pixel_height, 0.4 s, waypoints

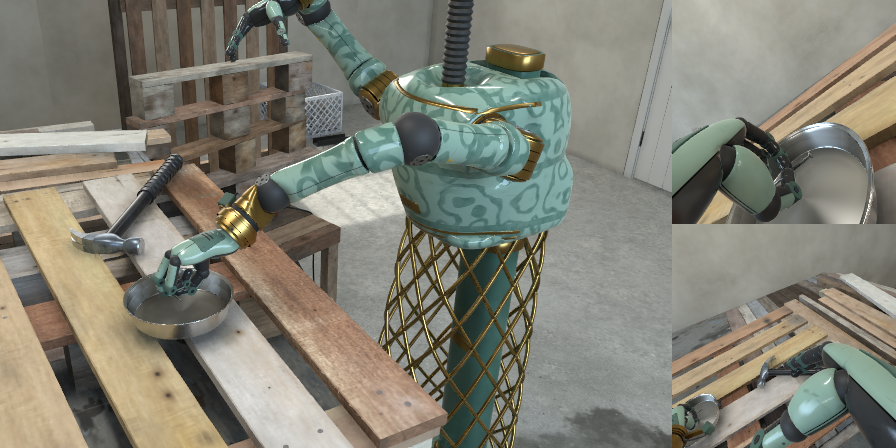R -122 226 1127, -5 62 -79, -93 27 27, 81, tips 13 -10 103, 18 89 104, 3 90 105. L -210 507 795, -35 93 -15, 63 35 69, 0, tips 15 -33 90, 17 -43 92, 5 -37 54. Camera 674, 1 44 90, 100 -3 0

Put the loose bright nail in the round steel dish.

R257046448500500500500 L172308149501500497500t500497498i500504498m500500500
